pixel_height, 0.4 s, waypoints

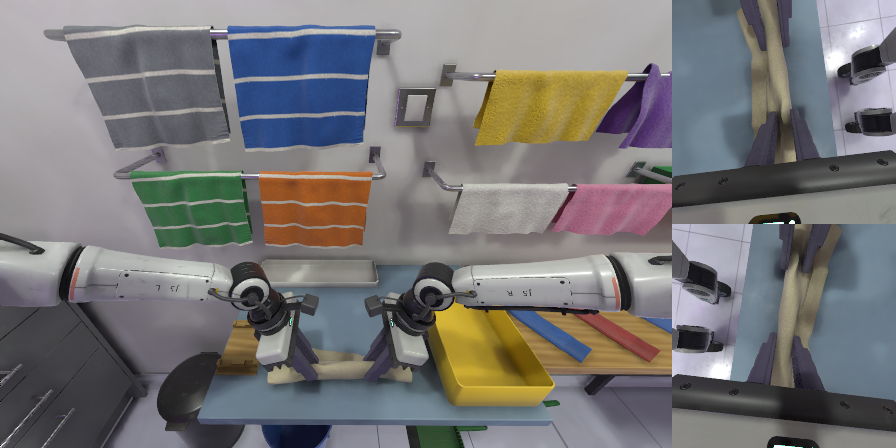R 74 543 293, -34 94 0, 0 0 100, 23. L -53 541 293, 35 94 0, 0 0 -100, 21. Base. Head 0 32. Camera 575, 0 53 85, 100 0 0

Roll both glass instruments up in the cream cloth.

R370368030509500500498 L310367031509500500498 B500500500
